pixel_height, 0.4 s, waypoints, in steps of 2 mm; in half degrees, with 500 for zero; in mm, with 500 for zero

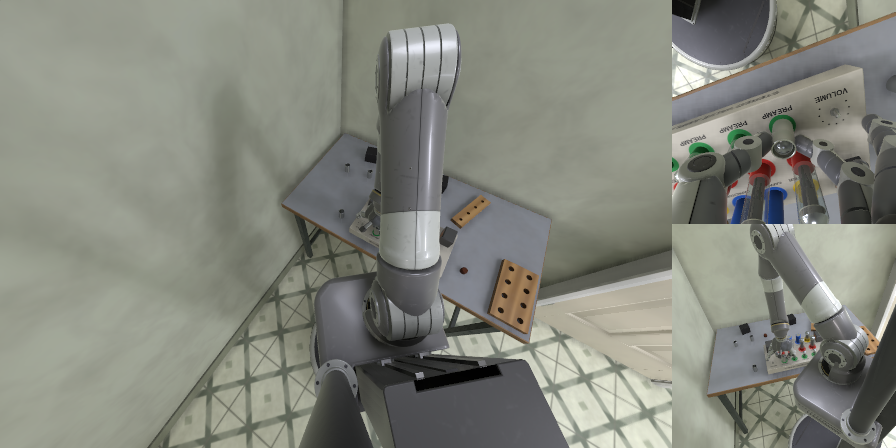R 178 833 443, 9 99 11, -58 -4 81, 22, tips 0 -25 176, 30 96 176, 0 20 178, -30 95 176. Camera 1728, 0 87 48, 100 0 0

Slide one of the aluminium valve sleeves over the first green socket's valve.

R377227445500500500485t500509498i500499500m500487495r500500500
